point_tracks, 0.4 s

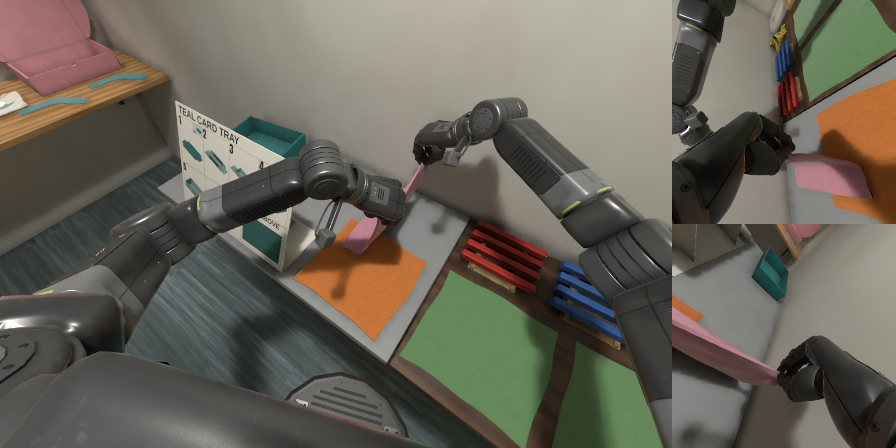R 233 -160 703, 15 41 90, -72 -58 38, 0, tips 16 49 120, 20 60 126, 4 54 124, -13 51 122, -27 53 110. L 99 -17 593, 10 17 98, -98 -16 13, 0, tips 15 -55 119, 26 -56 125, 5 -51 123, -12 -50 122, -27 -52 109. Base. Head 14 52. Camera 1443, 0 -61 -79
0: (433.9, 127.2, 0.595)
1: (428.7, 162.8, 0.699)
2: (422.2, 159.0, 0.707)
3: (0.016, 0.049, 0.120)
4: (0.020, 0.060, 0.126)
5: (0.004, 0.054, 0.124)
6: (-0.013, 0.051, 0.122)
7: (-0.027, 0.053, 0.110)
10: (384.9, 201.2, 0.475)
11: (376.0, 214.5, 0.594)
12: (385.2, 215.9, 0.592)
13: (0.015, -0.055, 0.119)
14: (0.026, -0.056, 0.125)
15: (0.005, -0.051, 0.123)
16: (-0.012, -0.050, 0.122)
17: (-0.027, -0.052, 0.109)
base: (0.000, 0.000, 0.000)
head: (0.245, 0.909)

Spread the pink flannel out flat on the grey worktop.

0: (446.0, 145.6, 0.606)
1: (439.1, 178.1, 0.710)
2: (432.6, 174.1, 0.718)
3: (0.019, 0.070, 0.108)
4: (0.019, 0.039, 0.117)
5: (0.004, 0.048, 0.121)
6: (-0.013, 0.052, 0.122)
10: (401.0, 223.1, 0.486)
11: (389.1, 231.9, 0.605)
12: (398.2, 233.4, 0.602)
13: (0.019, -0.071, 0.109)
14: (0.020, -0.039, 0.118)
15: (0.005, -0.046, 0.121)
16: (-0.012, -0.049, 0.122)
17: (-0.027, -0.053, 0.109)
